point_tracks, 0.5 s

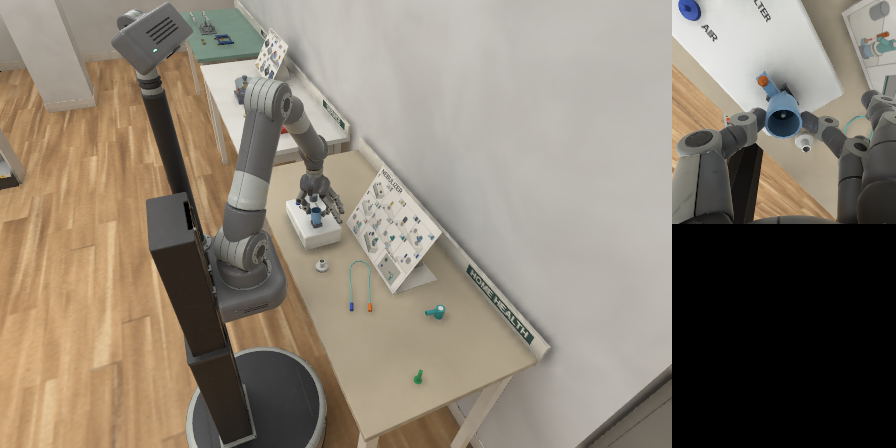R -77 -52 1568, 0 75 66, 97 16 -19, 35, tips 0 -31 175, 30 95 176, 0 27 177, -30 101 174. Base. Camera 1169, 3 -74 -67
0: (314.1, 184.9, 1.489)
1: (308.6, 208.8, 1.573)
2: (322.0, 210.9, 1.563)
3: (0.000, -0.031, 0.175)
4: (0.030, 0.095, 0.176)
5: (0.000, 0.027, 0.177)
6: (-0.030, 0.101, 0.174)
base: (0.000, 0.000, 0.000)

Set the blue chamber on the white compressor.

0: (314.2, 187.9, 1.498)
1: (310.5, 211.7, 1.581)
2: (320.2, 213.4, 1.573)
3: (0.000, -0.012, 0.169)
5: (0.000, -0.002, 0.166)
